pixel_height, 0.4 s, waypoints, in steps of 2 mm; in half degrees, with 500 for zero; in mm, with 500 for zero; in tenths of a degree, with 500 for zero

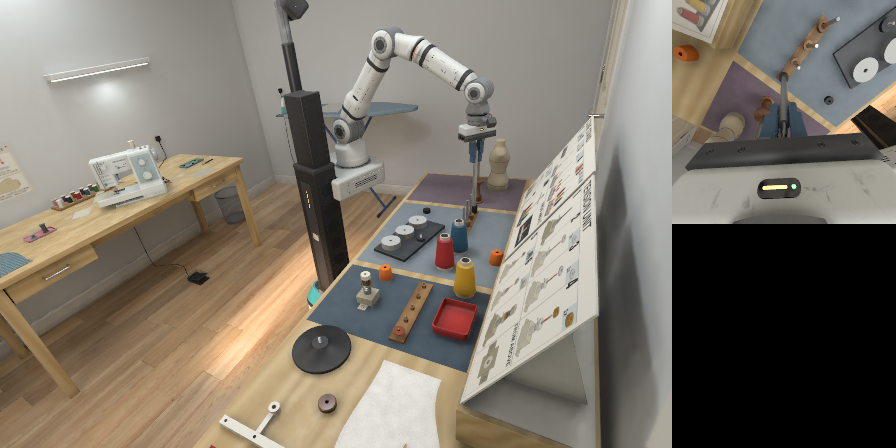R 416 475 1197, -1 100 1, -98 0 -22, 13. Base. Camera 1493, -7 48 87, 99 15 0

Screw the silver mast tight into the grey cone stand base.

R473147529501502500487 B500500500
